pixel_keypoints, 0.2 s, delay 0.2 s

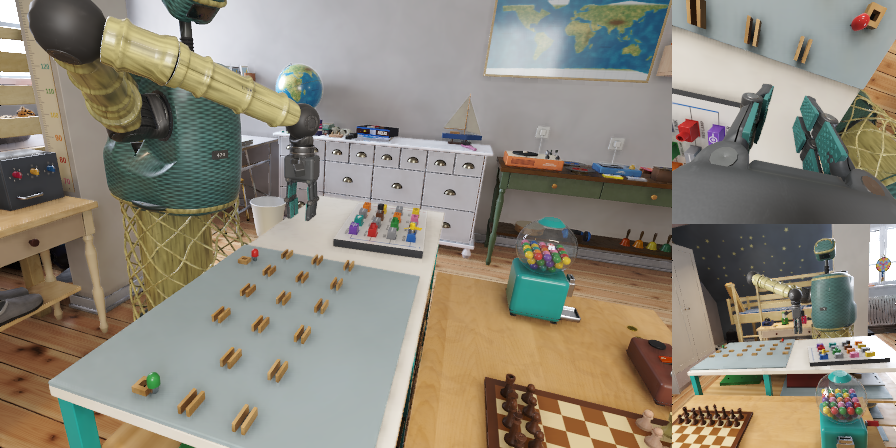R -91 -35 1044, -4 94 34, -95 -13 27, 38. Base. Camera 441, 5 -94 -34

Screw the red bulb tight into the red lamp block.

R431421431444493440421491426 B500500500
